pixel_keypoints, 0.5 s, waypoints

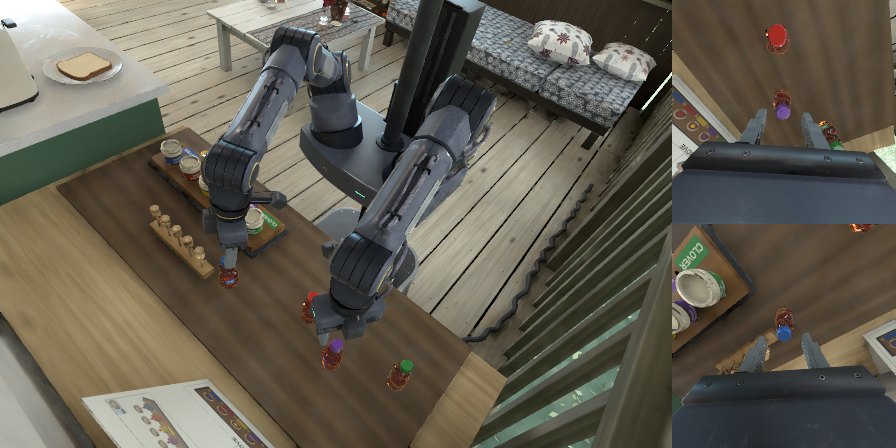R -218 54 801, -23 65 73, 32 75 -57, 50. L 6 198 715, -13 64 76, 95 -15 28, 50. Base. Camera 1577, 13 -64 -75

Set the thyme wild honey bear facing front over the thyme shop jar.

R393481507388521505394561505 L514622507521663506485678504 B500500500
